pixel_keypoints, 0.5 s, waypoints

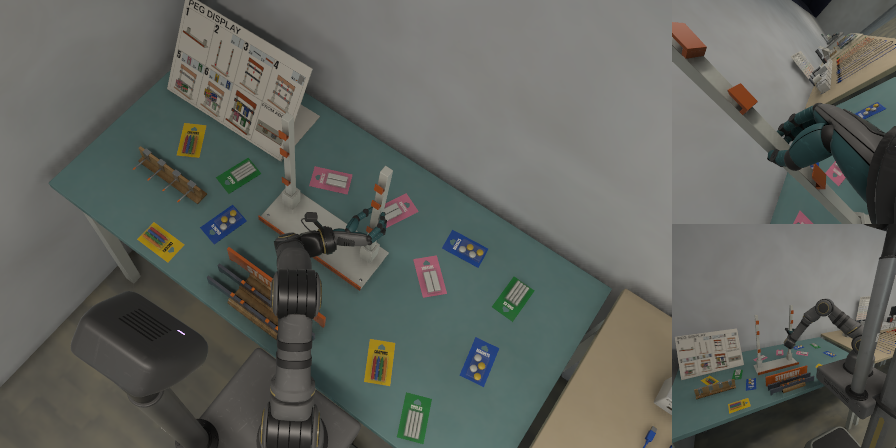R 93 -23 1594, 60 -71 37, 80 55 -23, 15, tips 13 26 105, 20 53 105, 5 53 105. Base. Camera 2453, 4 -43 -90

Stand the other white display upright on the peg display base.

R507551529534493528540499530t502519493i499491497m500491497 B500500500
